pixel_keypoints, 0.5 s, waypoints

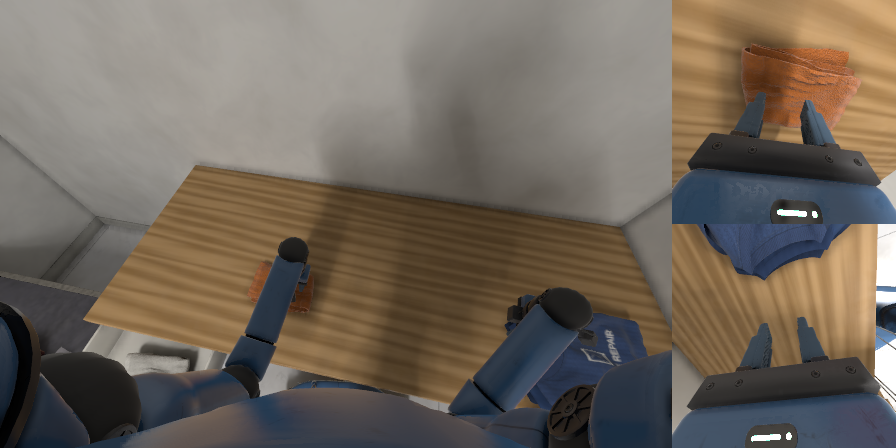R 460 260 697, 16 47 87, -33 85 -40, 38. L -140 195 874, -15 56 82, -98 -21 -3, 50. Base. Head 3 54. Camera 1712, 0 -58 -81

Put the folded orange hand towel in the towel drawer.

R699638500 L468567504457587505478593503 B500500500 E500500
